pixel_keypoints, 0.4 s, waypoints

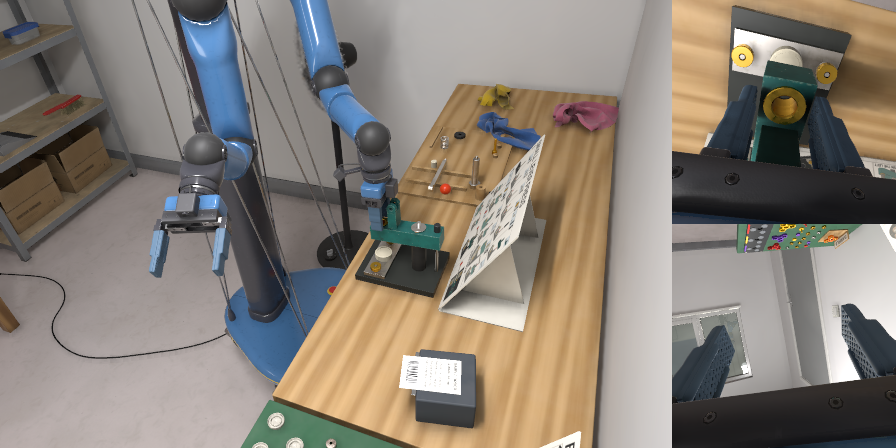R -242 71 843, -2 89 -45, 99 -4 -11, 94. L 110 -13 1275, 13 79 61, 38 -60 70, 46. Base. Camera 1717, -10 -78 -61

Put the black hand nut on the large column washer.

R362467500 L539428498549476500539503496 B500500500
